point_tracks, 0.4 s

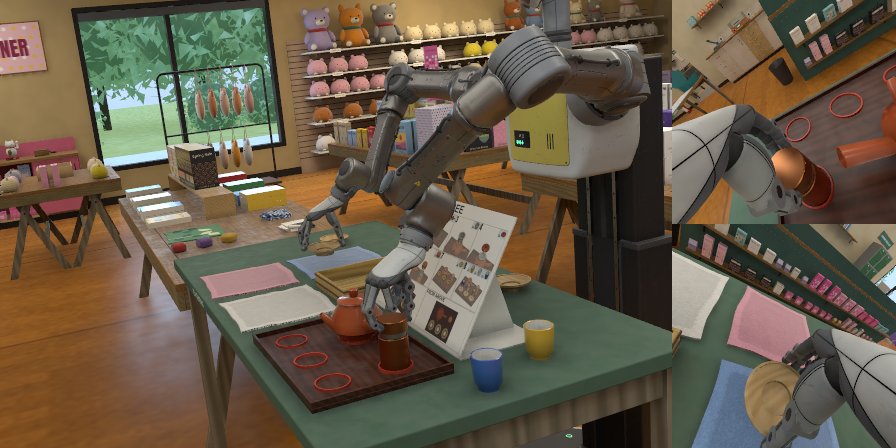R -39 61 2132, 9 97 21, -99 8 7, 96, tips 9 -7 134, 25 108 136, 6 103 135, -11 102 131. L 105 183 1374, 11 97 22, 84 -20 50, 51, tips 13 -15 134, 26 -82 135, 8 -83 135, -11 -47 60. Base. Camera 593, -11 -97 -21
0: (318.2, 204.1, 2.106)
1: (341.4, 242.1, 2.127)
2: (302.7, 244.9, 2.136)
3: (0.009, -0.007, 0.134)
4: (0.025, 0.108, 0.136)
5: (0.006, 0.103, 0.135)
6: (-0.011, 0.102, 0.131)
10: (384.1, 258.3, 1.348)
11: (404.5, 313.3, 1.392)
12: (374.7, 323.3, 1.356)
13: (0.013, -0.015, 0.134)
14: (0.026, -0.082, 0.135)
15: (0.008, -0.083, 0.135)
16: (-0.011, -0.047, 0.060)
base: (0.000, 0.000, 0.000)

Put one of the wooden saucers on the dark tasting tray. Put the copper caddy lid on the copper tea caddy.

0: (318.2, 204.1, 2.106)
1: (338.9, 242.3, 2.128)
2: (305.2, 244.7, 2.135)
3: (0.007, -0.001, 0.135)
4: (0.025, 0.109, 0.136)
5: (0.006, 0.097, 0.135)
6: (-0.012, 0.102, 0.131)
10: (384.8, 260.4, 1.348)
11: (402.2, 316.3, 1.388)
12: (378.6, 324.3, 1.360)
13: (0.014, -0.034, 0.131)
14: (0.025, -0.071, 0.134)
15: (0.007, -0.076, 0.134)
